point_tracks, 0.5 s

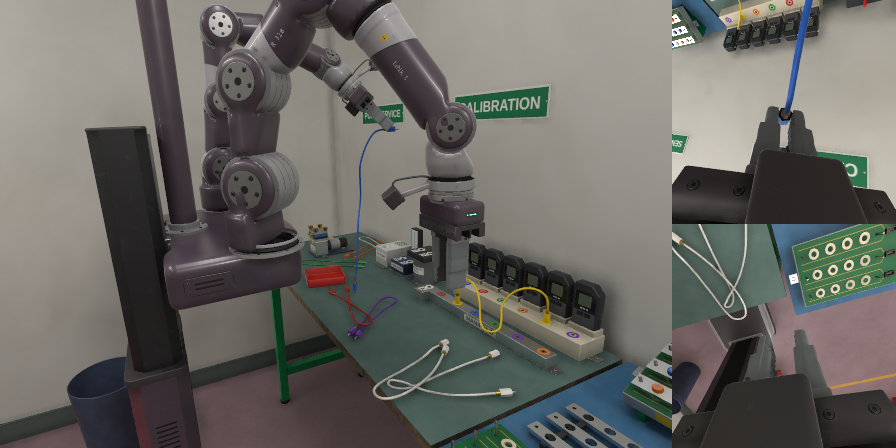R 174 81 595, 6 97 25, 32 22 -92, 23. L 137 -266 1040, 73 68 11, 9 -25 96, 13. Base. Camera 533, -5 -97 -25
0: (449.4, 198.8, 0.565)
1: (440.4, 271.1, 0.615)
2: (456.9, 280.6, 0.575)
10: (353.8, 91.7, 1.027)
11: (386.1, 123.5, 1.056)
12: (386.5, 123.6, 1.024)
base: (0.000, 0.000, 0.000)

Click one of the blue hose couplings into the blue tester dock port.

0: (449.5, 198.8, 0.565)
1: (440.4, 271.1, 0.615)
2: (457.0, 280.6, 0.576)
10: (353.8, 91.7, 1.027)
11: (386.1, 123.5, 1.050)
12: (386.4, 123.6, 1.030)
